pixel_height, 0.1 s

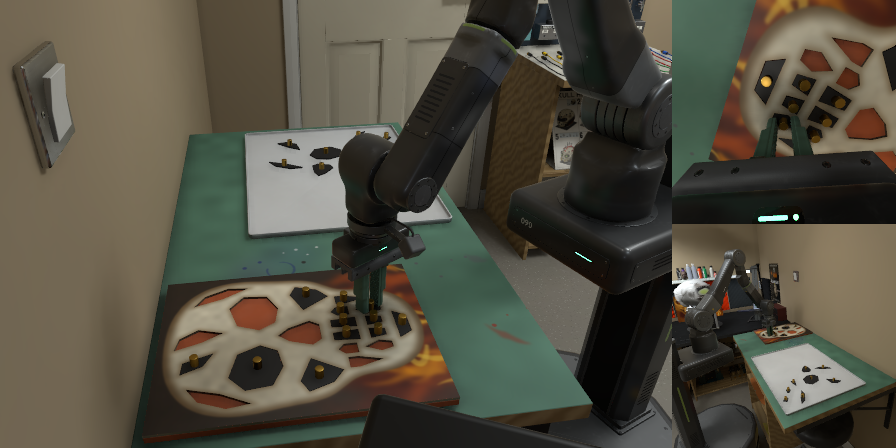R 48 541 684, 0 100 0, -78 0 -63, 18. Base. Camera 571, 0 51 86, 100 0 0

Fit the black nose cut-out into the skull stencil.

R368298032 B500500500
